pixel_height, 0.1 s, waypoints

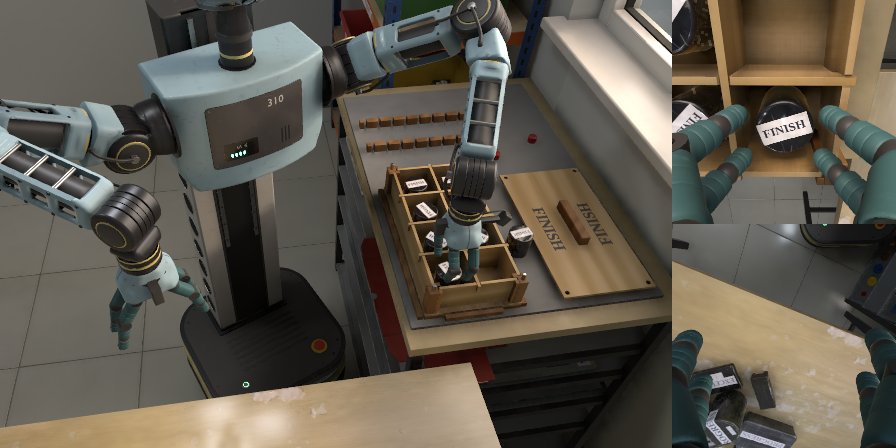R -262 774 534, 0 100 0, 85 0 53, 112, tips 19 -66 131, 19 66 131, -19 66 131, -19 -66 131. L 242 876 733, 0 100 0, 16 0 -99, 50, tips 19 33 131, 19 -34 131, -19 -33 131, -19 31 131. Base. Camera 980, 1 72 69, 100 -2 0

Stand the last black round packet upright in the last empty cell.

R159313206500500500500 L471244125500499501495t500498500i500503500m500502500r500498500 B500500500
